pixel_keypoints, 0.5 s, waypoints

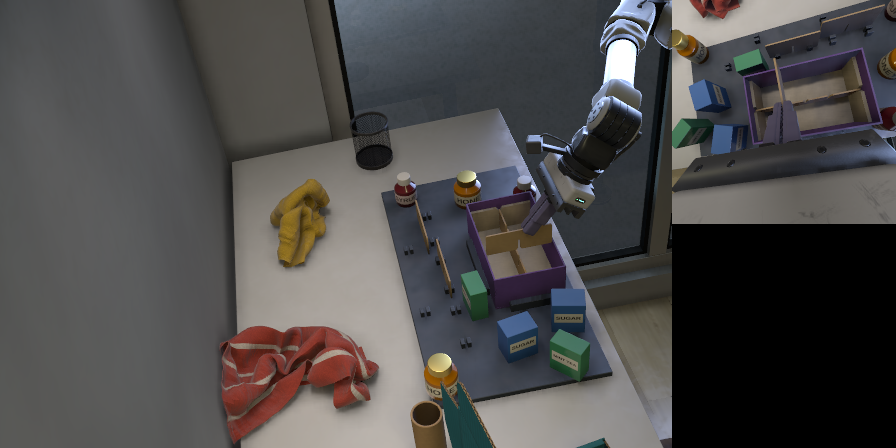R 328 3 1395, -45 71 54, -12 -64 76, 1. Base. Camera 1094, -16 -74 -65

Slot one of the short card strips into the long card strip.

R734448518694529519691520516 B500500500
